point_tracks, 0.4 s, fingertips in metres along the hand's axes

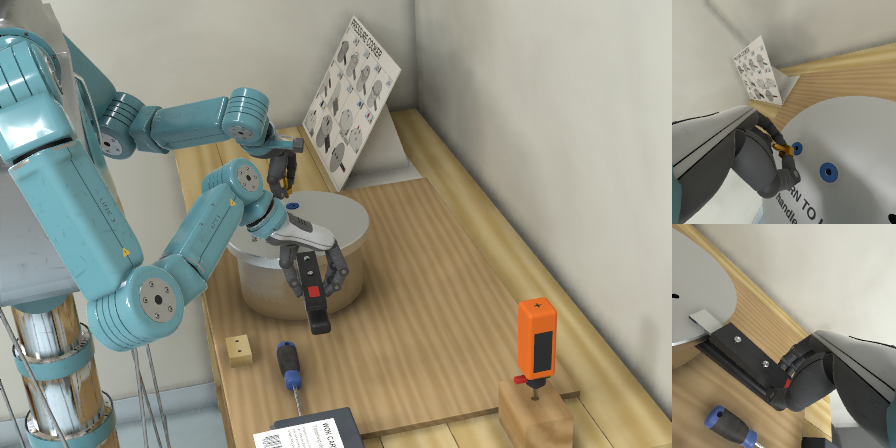R -34 97 1622, 7 88 47, 99 -13 10, 27, tips 16 24 124, 21 66 126, 5 66 125. L -91 -52 1863, 7 88 46, -24 47 -85, 6, tips 18 -31 107, 19 -61 109, 7 -44 63. Base. Camera 994, -7 -88 -46
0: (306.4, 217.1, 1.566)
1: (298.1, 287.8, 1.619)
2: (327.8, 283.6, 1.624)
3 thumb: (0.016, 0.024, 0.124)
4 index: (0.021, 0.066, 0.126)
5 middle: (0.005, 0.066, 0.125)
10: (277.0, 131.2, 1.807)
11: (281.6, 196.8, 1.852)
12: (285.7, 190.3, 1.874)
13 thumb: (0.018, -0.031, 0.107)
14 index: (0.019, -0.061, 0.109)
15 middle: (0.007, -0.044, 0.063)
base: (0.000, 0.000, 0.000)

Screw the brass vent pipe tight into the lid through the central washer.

0: (306.3, 217.1, 1.566)
1: (302.7, 287.1, 1.620)
2: (323.0, 284.2, 1.623)
3 thumb: (0.017, 0.045, 0.118)
4 index: (0.021, 0.052, 0.122)
5 middle: (0.004, 0.062, 0.123)
10: (285.4, 141.7, 1.772)
11: (291.1, 207.5, 1.819)
12: (293.5, 202.3, 1.836)
13 thumb: (0.018, -0.037, 0.104)
14 index: (0.019, -0.053, 0.105)
